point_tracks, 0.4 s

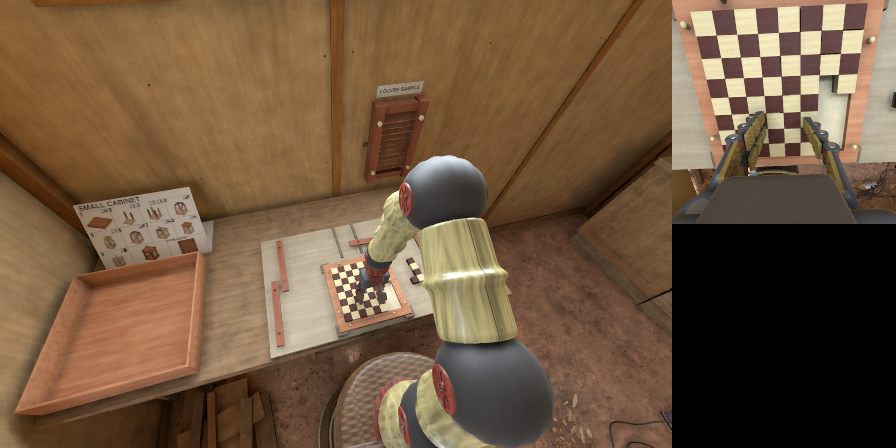R 127 269 958, 0 63 78, 97 -20 16, 62. Base. Camera 969, 0 -63 -77
0: (372.0, 279.4, 0.864)
1: (358.1, 296.5, 0.951)
2: (378.5, 291.3, 0.964)
base: (0.000, 0.000, 0.000)

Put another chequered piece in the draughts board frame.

0: (372.6, 278.1, 0.857)
1: (358.6, 295.4, 0.943)
2: (379.1, 290.1, 0.957)
